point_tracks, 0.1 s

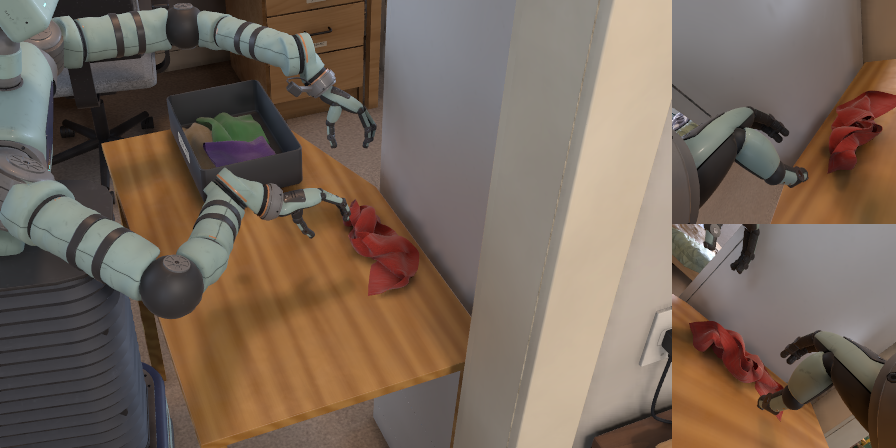R -17 -1 1561, 49 61 62, 85 -50 -18, 59, tips 13 4 104, 18 76 105, 3 76 105. L 28 -162 1682, 5 93 36, -100 2 9, 50, tips 12 -8 104, 18 -70 105, 3 -70 105. Base. Camera 1877, 0 -78 -63
0: (291.9, 180.7, 1.486)
1: (307.7, 233.0, 1.568)
2: (344.1, 211.4, 1.554)
3: (0.013, 0.004, 0.104)
4: (0.018, 0.076, 0.105)
5: (0.003, 0.076, 0.105)
10: (346.2, 81.6, 1.639)
11: (331.5, 142.0, 1.685)
12: (366.5, 141.0, 1.679)
13: (0.012, -0.008, 0.104)
14: (0.018, -0.070, 0.105)
15: (0.003, -0.070, 0.105)
base: (0.000, 0.000, 0.000)

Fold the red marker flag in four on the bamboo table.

0: (292.0, 180.6, 1.486)
1: (307.6, 233.0, 1.568)
2: (344.2, 211.4, 1.554)
4: (0.018, 0.075, 0.105)
5: (0.003, 0.075, 0.105)
10: (346.2, 86.0, 1.643)
11: (332.0, 146.1, 1.688)
12: (365.9, 145.2, 1.682)
13: (0.013, -0.010, 0.104)
15: (0.003, -0.071, 0.105)
